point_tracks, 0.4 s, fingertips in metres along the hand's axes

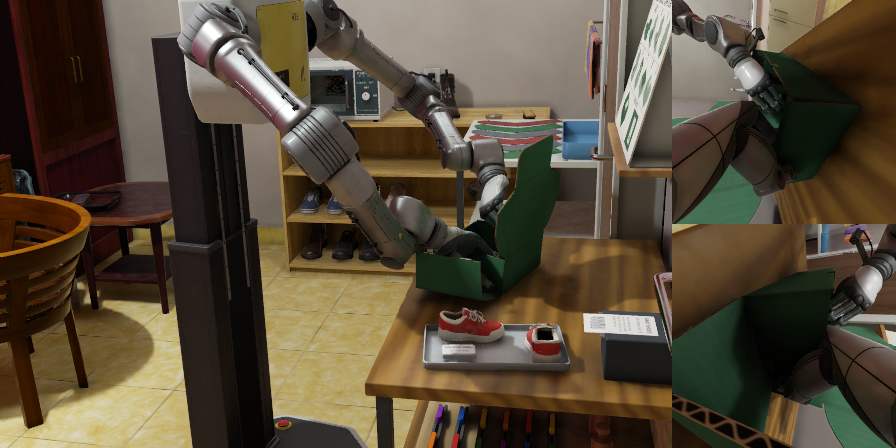R 320 122 1731, 66 73 -19, 51 -24 82, 0, tips 18 44 133, 24 58 136, 7 56 134, -12 53 129. L 405 32 1879, 59 79 -19, 57 -24 79, 3, tips 15 -26 132, 23 -45 132, 6 -46 132, -11 -52 131. Base. Camera 673, -5 -95 -30
0: (449.7, 239.3, 1.754)
1: (487.5, 283.1, 1.723)
2: (491.0, 280.2, 1.739)
3 thumb: (0.018, 0.044, 0.133)
4 index: (0.024, 0.058, 0.136)
5 middle: (0.007, 0.056, 0.134)
6 ring: (-0.012, 0.053, 0.129)
10: (482.1, 195.4, 1.901)
11: (517.1, 235.8, 1.888)
12: (513.0, 238.4, 1.870)
13 thumb: (0.015, -0.026, 0.132)
14 index: (0.023, -0.045, 0.132)
15 middle: (0.006, -0.046, 0.132)
16 ring: (-0.011, -0.052, 0.131)
base: (0.000, 0.000, 0.000)

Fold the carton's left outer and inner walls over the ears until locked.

0: (449.7, 245.0, 1.760)
1: (488.7, 287.5, 1.726)
2: (492.2, 284.6, 1.742)
3 thumb: (0.022, 0.082, 0.111)
4 index: (0.020, 0.032, 0.123)
5 middle: (0.006, 0.048, 0.129)
6 ring: (-0.011, 0.050, 0.128)
10: (481.1, 207.3, 1.921)
11: (518.2, 245.3, 1.901)
12: (514.6, 247.5, 1.885)
13 thumb: (0.018, -0.061, 0.120)
14 index: (0.018, -0.028, 0.122)
15 middle: (0.005, -0.038, 0.129)
16 ring: (-0.011, -0.051, 0.131)
base: (0.000, 0.000, 0.001)
